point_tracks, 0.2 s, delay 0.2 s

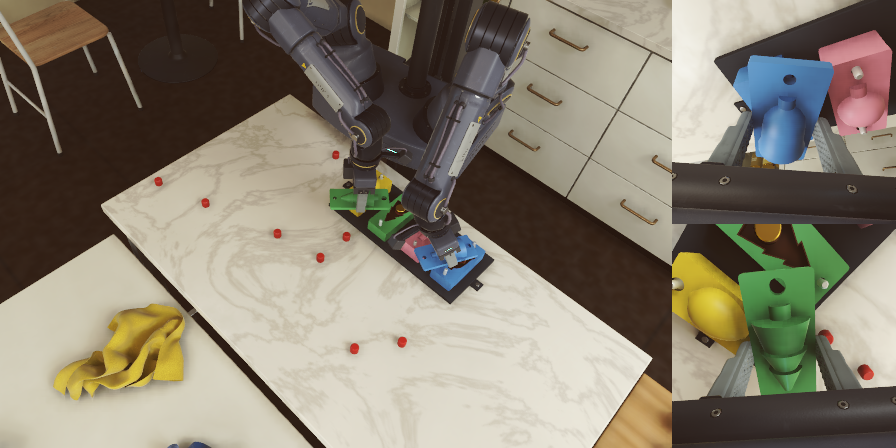R 56 -64 1319, -5 61 79, 3 80 -61, 57. L 241 57 1236, 33 46 82, -33 -76 56, 57. Base. Camera 1956, 5 -61 -79
0: (363.6, 160.2, 1.224)
1: (357.9, 183.3, 1.342)
2: (359.8, 208.4, 1.296)
10: (434.3, 224.0, 1.137)
11: (436.9, 235.4, 1.257)
12: (452.1, 263.0, 1.214)
base: (0.000, 0.000, 0.000)

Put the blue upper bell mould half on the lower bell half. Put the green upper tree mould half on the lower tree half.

0: (397.3, 161.9, 1.226)
1: (381.4, 187.9, 1.337)
2: (399.4, 206.4, 1.306)
10: (458.3, 229.1, 1.134)
11: (449.6, 237.9, 1.257)
12: (472.9, 256.9, 1.229)
